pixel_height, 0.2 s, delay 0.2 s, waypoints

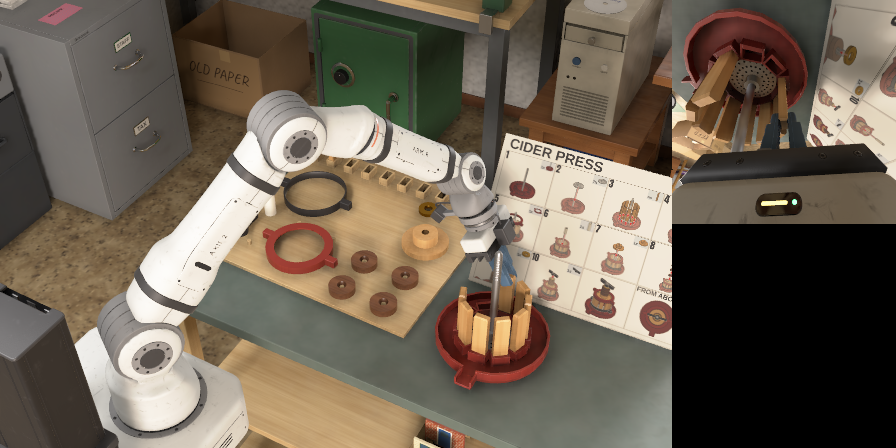R 254 1181 1214, 39 89 -24, 51 1 86, 11. Base. Camera 1303, -3 65 76, 100 5 0

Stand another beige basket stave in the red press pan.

R506275122501500500512 B500500500
